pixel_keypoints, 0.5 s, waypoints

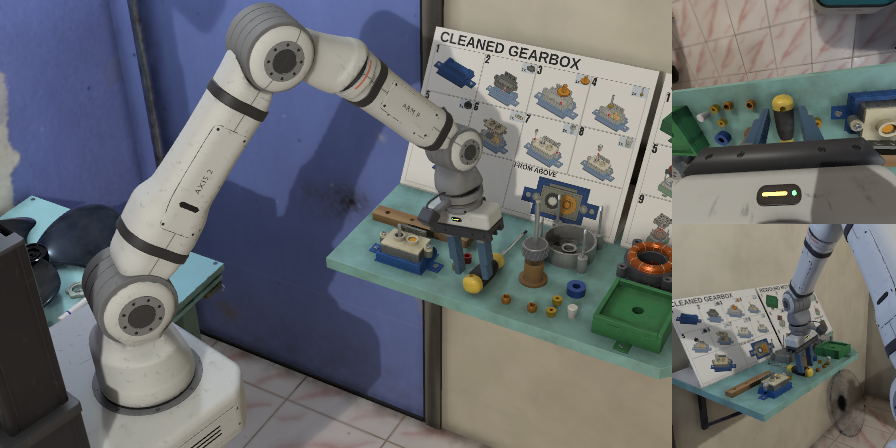R 225 72 1724, 20 86 47, -79 -15 59, 40. Camera 1108, -5 -81 -58

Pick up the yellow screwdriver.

R627488507653586506621577506
